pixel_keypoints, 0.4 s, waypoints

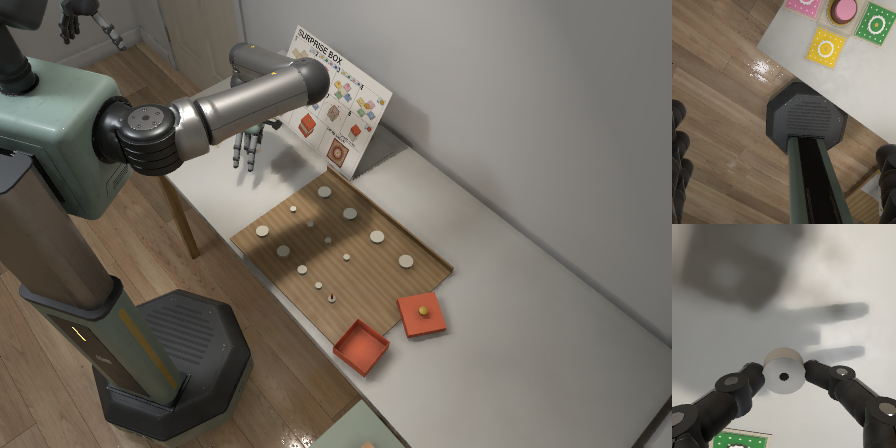R -243 -236 1582, -1 58 82, -30 78 -55, 24, tips 0 -22 145, 23 90 138, 0 20 147, -23 91 138. L -633 -485 1382, -1 58 82, 95 26 -17, 126, tips 0 76 145, 23 -74 147, 0 -74 147, -23 -74 147. Base. Camera 1252, 1 -58 -82

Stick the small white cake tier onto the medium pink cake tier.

R377303535384343530383353536t500503499i500500500m500495499r500500500 L242161500284232500236215500 B500500500
